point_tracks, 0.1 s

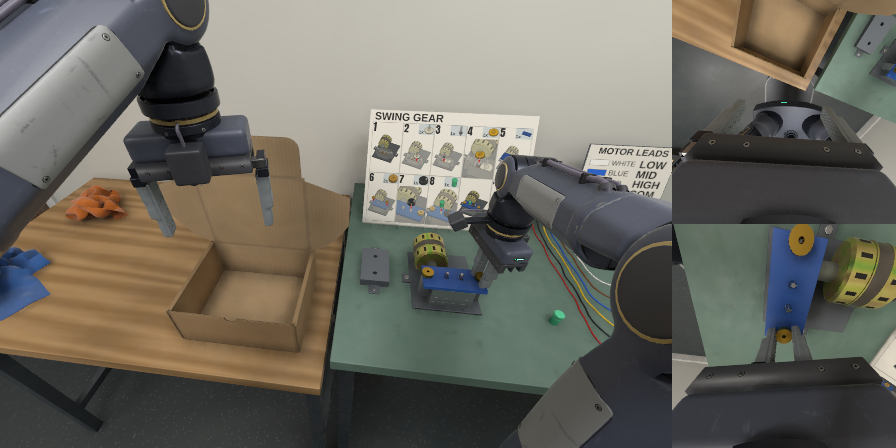R 289 103 594, 0 77 64, -12 -64 76, 21. L -147 -6 374, 0 77 64, 98 -11 14, 110. Base. Camera 534, 0 -77 -64
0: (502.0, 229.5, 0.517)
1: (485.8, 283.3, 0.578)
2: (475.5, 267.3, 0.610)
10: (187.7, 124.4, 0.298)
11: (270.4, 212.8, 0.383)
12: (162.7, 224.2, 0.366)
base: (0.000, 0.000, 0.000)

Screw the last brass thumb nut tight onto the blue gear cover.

0: (502.0, 230.0, 0.517)
1: (480.3, 279.2, 0.587)
2: (481.0, 272.1, 0.601)
10: (187.2, 124.6, 0.298)
11: (270.1, 212.8, 0.383)
12: (162.3, 224.3, 0.366)
base: (0.000, 0.000, -0.001)
